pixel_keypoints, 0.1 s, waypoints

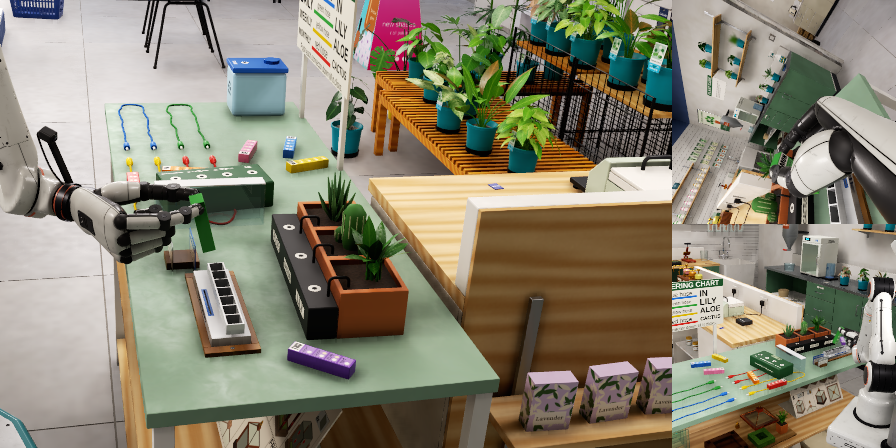R -237 -33 1447, 97 -16 20, 26 60 -75, 8, tips 22 47 176, 22 87 178, 9 64 89, -15 61 79, -31 60 72. Base. Camera 773, 7 -91 -41

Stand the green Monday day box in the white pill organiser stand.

R285497508358474506360484510t503524492i503476491m500500501r500500500l501499501
